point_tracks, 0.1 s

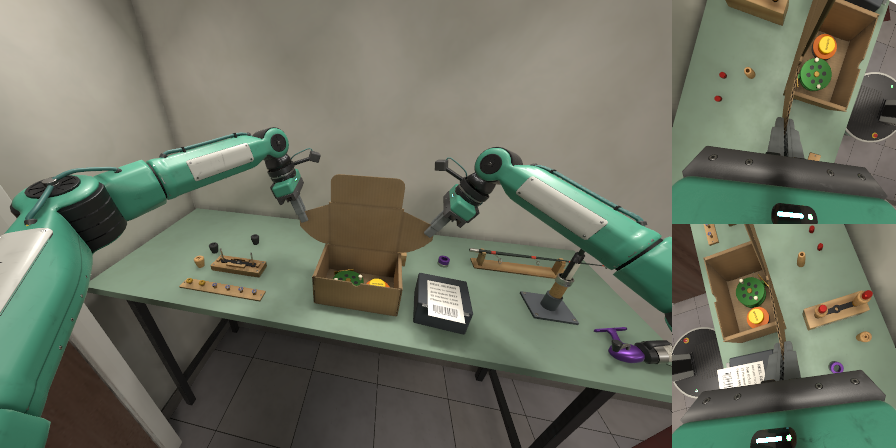R 242 18 655, -46 66 59, 33 -49 81, 2. L -90 -21 710, 33 82 47, -6 52 -85, 3. Base. Camera 534, 1 -86 -51
0: (465.0, 196.1, 0.584)
1: (429.1, 232.1, 0.646)
2: (429.4, 227.7, 0.664)
10: (284.3, 176.6, 0.654)
11: (302.0, 217.6, 0.701)
12: (303.4, 213.6, 0.720)
base: (0.000, 0.000, 0.000)

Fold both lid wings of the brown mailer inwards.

0: (464.7, 200.0, 0.567)
1: (427.4, 234.6, 0.636)
2: (429.3, 230.1, 0.654)
10: (283.4, 179.4, 0.638)
11: (302.4, 220.1, 0.689)
12: (302.6, 215.8, 0.710)
